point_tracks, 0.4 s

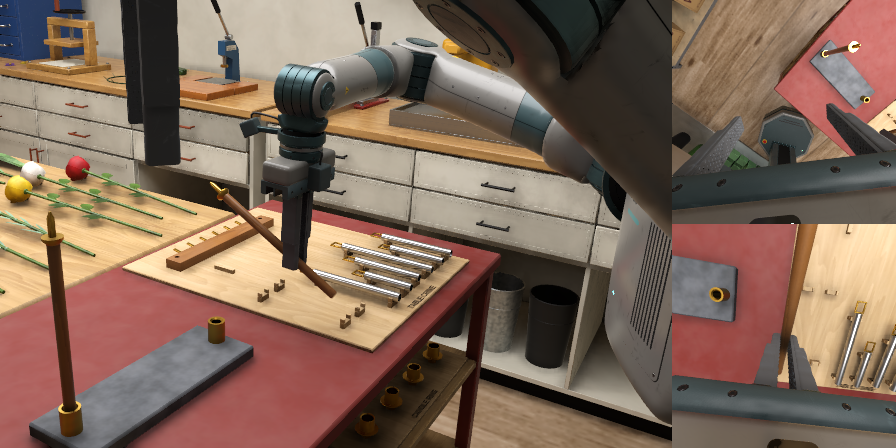R -64 53 1087, -8 93 37, 51 -28 81, 12. L -150 -79 572, -4 94 35, -35 -34 87, 128. Base. Camera 550, 5 -94 -35
0: (298.0, 183.9, 1.042)
1: (287.7, 261.1, 1.073)
2: (299.4, 254.3, 1.100)
10: (142.6, -31.3, 0.529)
11: (140.5, 107.5, 0.636)
12: (162.3, 148.9, 0.507)
base: (0.000, 0.000, 0.000)

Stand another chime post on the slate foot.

0: (291.2, 189.2, 0.987)
1: (259.7, 256.5, 1.039)
2: (267.8, 252.1, 1.056)
10: (142.2, -31.1, 0.529)
11: (140.2, 107.6, 0.636)
12: (161.9, 149.2, 0.507)
base: (0.000, 0.000, 0.001)
